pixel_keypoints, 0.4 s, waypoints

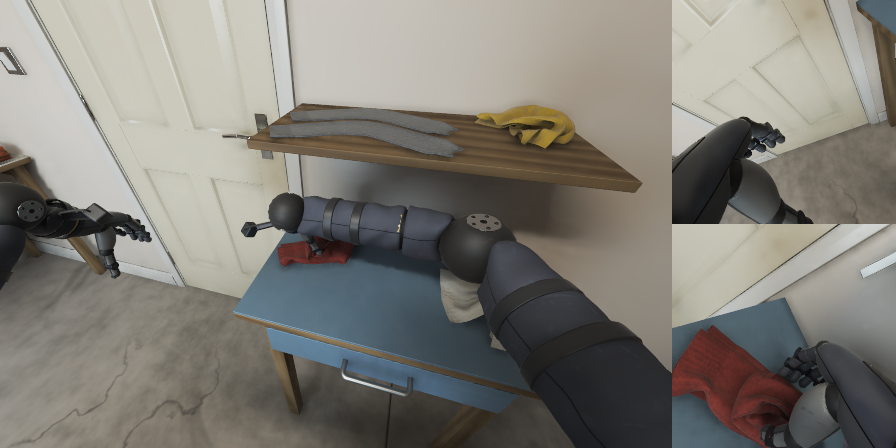R -47 41 688, 32 67 67, -7 -69 72, 61, tips 15 9 125, 21 85 126, 4 85 125, -12 85 122, -28 87 109. L -456 65 577, 0 79 62, 0 62 -79, 94, tips 15 7 124, 21 -100 125, 4 -104 125, -12 -104 122, -28 -98 105. Base. Head 0 38. Camera 1309, 0 -79 -62

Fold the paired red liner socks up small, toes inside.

R464458446481530454480492463t500500500i500500500m500500500r500500500l500500500 L265476499282565516308522485t500488500i500510500m500511500r500513500l500506503 B500500500 E500500
